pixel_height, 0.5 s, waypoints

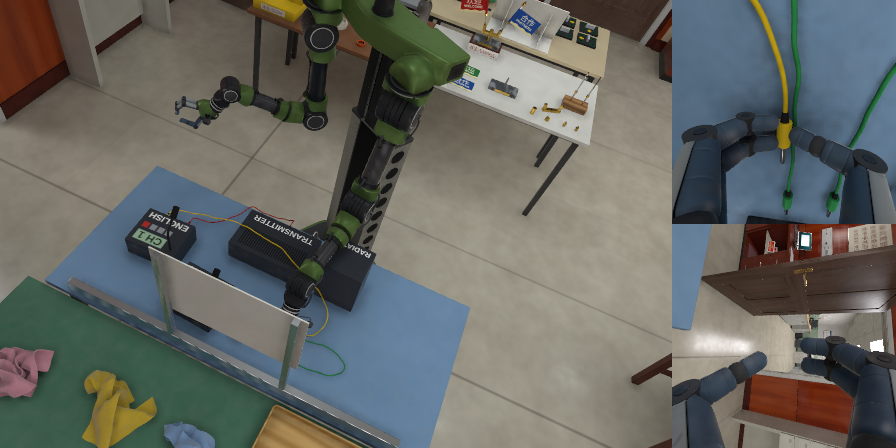R -390 1345 1486, -95 26 -17, -26 -96 -5, 32, tips 0 -25 129, 12 24 131, -12 24 131. L 79 1624 773, -4 100 4, -34 3 -94, 9, tips 0 13 129, 12 -13 131, -12 -12 130. Base. Camera 1631, 13 78 61, 99 -16 0

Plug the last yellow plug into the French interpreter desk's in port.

R177115287500500500500t500500500i500499500m500499500 L283327029500500500491t500496498i500503499m500503499 B500500500
